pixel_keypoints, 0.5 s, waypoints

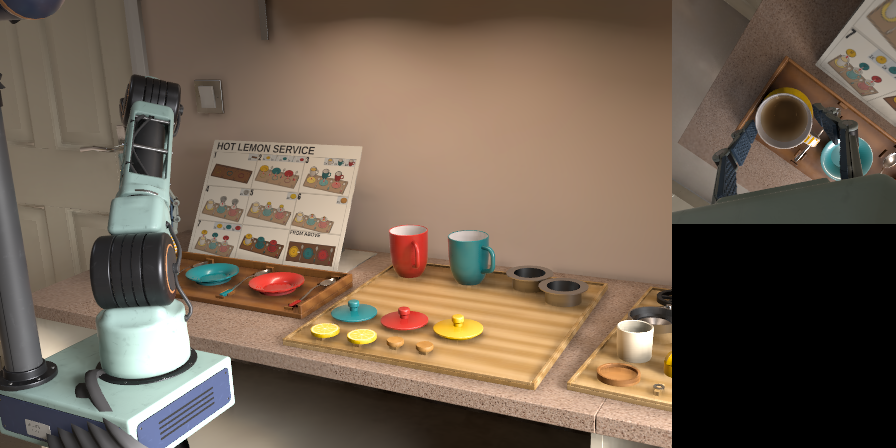R -422 14 1938, -1 89 45, 94 -15 32, 97. Base. Camera 1411, -6 -96 -27

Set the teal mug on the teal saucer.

R309435500286514499341502501 B500499500
